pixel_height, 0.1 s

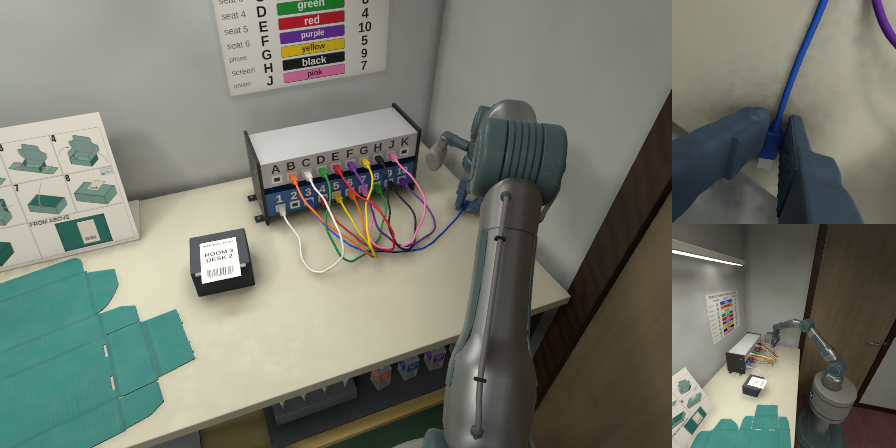R 307 711 863, -5 99 16, -81 -13 57, 14. Base. Camera 724, -1 67 75, 100 2 0

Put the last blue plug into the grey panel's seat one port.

R462205010499500500499 B500500500
